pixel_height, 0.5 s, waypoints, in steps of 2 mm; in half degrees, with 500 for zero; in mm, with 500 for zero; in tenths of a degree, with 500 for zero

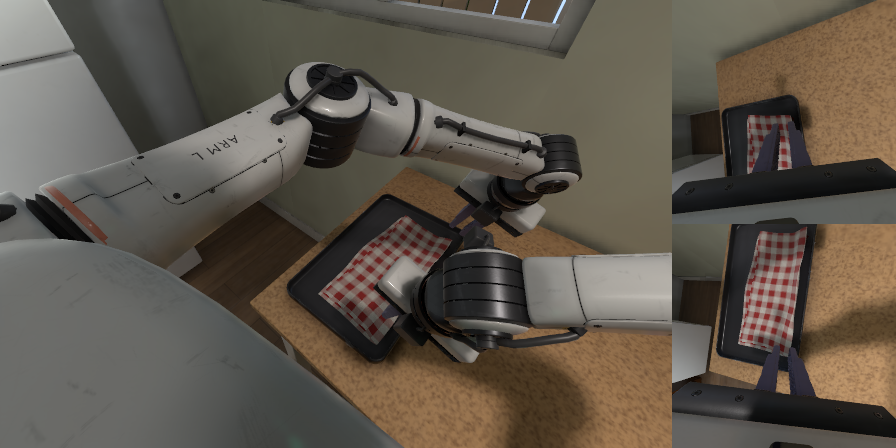R 100 450 204, -9 94 34, 73 29 -62, 16. L 272 450 412, -2 91 41, 74 29 -61, 16. Base. Camera 1337, 0 73 68, 100 0 0

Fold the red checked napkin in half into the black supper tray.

R403301474488499488563 L472205474489500487568 B500500500
